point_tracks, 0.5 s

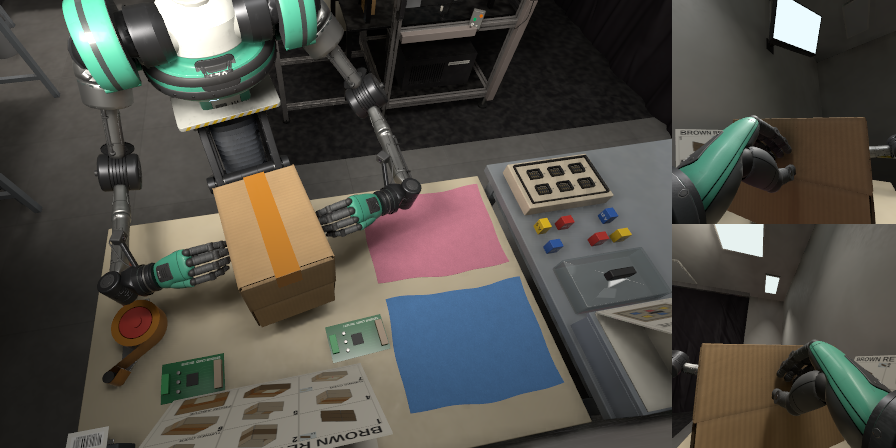R -246 52 802, 78 -26 57, 55 -17 -82, 18, tips 15 31 125, 21 63 125, 4 64 126, -12 64 122, -28 66 109. L -34 -17 850, -92 31 23, 21 -10 97, 18, tips 15 -31 124, 21 -62 126, 4 -64 126, -12 -64 122, -27 -66 109. Base. Camera 1711, 0 -51 -86
0: (161.8, 265.3, 0.733)
1: (217.7, 248.2, 0.817)
2: (222.9, 246.2, 0.786)
3: (0.015, 0.031, 0.125)
4: (0.021, 0.063, 0.125)
5: (0.004, 0.064, 0.126)
6: (-0.012, 0.064, 0.122)
7: (-0.028, 0.066, 0.109)
10: (369.9, 198.6, 0.822)
11: (321.9, 214.9, 0.868)
12: (317.8, 216.2, 0.831)
13: (0.015, -0.031, 0.124)
14: (0.021, -0.062, 0.126)
15: (0.004, -0.064, 0.126)
16: (-0.012, -0.064, 0.122)
17: (-0.027, -0.066, 0.109)
base: (0.000, 0.000, 0.000)

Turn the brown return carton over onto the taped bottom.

0: (164.5, 264.0, 0.735)
1: (219.5, 247.3, 0.822)
2: (225.9, 244.8, 0.786)
4: (0.021, 0.075, 0.128)
5: (0.004, 0.065, 0.126)
7: (-0.027, 0.066, 0.110)
10: (367.4, 199.1, 0.822)
11: (320.0, 215.3, 0.872)
12: (314.8, 216.8, 0.828)
14: (0.022, -0.075, 0.128)
15: (0.004, -0.066, 0.126)
17: (-0.028, -0.065, 0.109)
base: (0.000, 0.004, -0.007)
